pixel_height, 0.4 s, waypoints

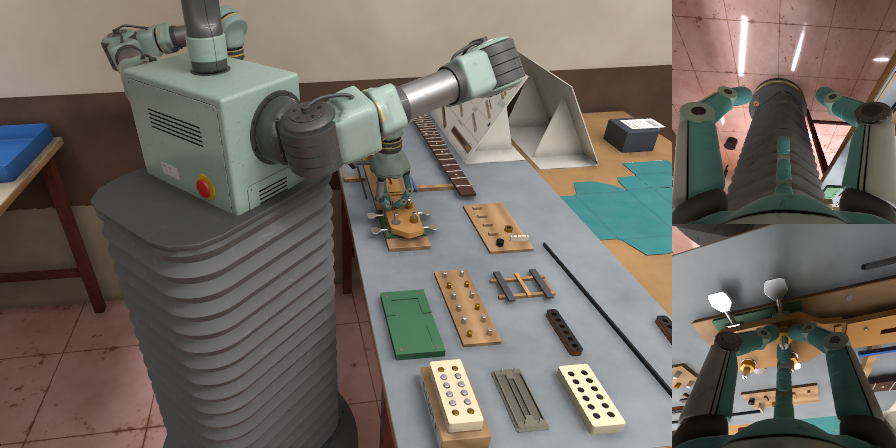R 123 655 1097, 6 100 1, 61 -4 79, 13, tips 0 -15 146, 13 7 146, -13 7 146. L -283 521 1397, 1 100 0, 76 0 64, 80, tips 0 48 147, 42 -24 146, -41 -24 146. Base. Camera 709, -1 55 84, 100 2 0

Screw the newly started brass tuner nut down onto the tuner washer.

R390202054503537500487t500515492i481489488m519489488 L240111188500500500499t500500500i500500500m500500500 B500500500
